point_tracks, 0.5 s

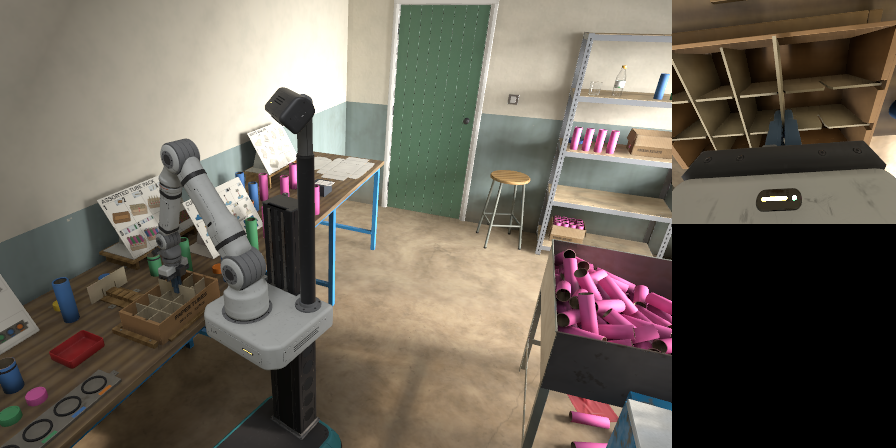R -618 255 1673, 0 90 43, 41 -39 83, 2. Base. Camera 1057, 1 -90 -43
0: (171.8, 261.8, 1.621)
1: (174.7, 289.8, 1.664)
2: (178.7, 286.9, 1.682)
base: (0.000, 0.000, 0.000)

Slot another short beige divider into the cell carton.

0: (173.2, 269.9, 1.637)
1: (176.3, 297.3, 1.680)
2: (179.9, 294.6, 1.697)
